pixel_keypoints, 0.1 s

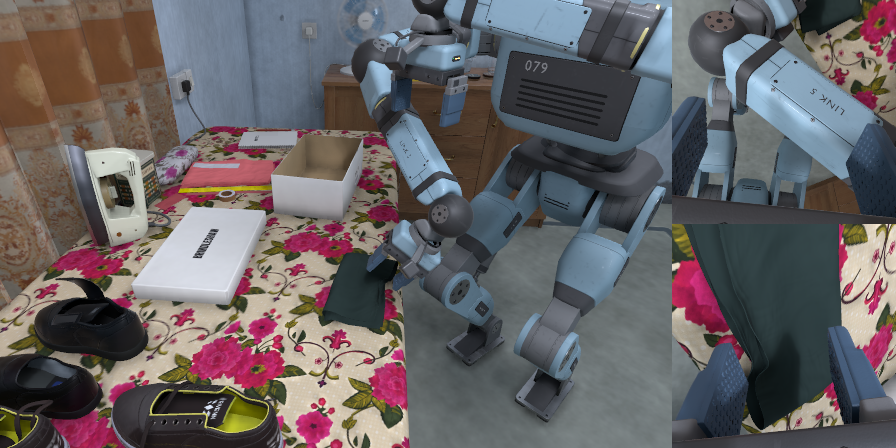R 98 93 836, -59 62 52, -78 -59 -19, 56. L 145 -188 701, 0 85 53, -63 -41 66, 94. Camera 1349, 0 -85 -53

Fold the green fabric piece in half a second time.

R573495487561576487524549497 L596210500
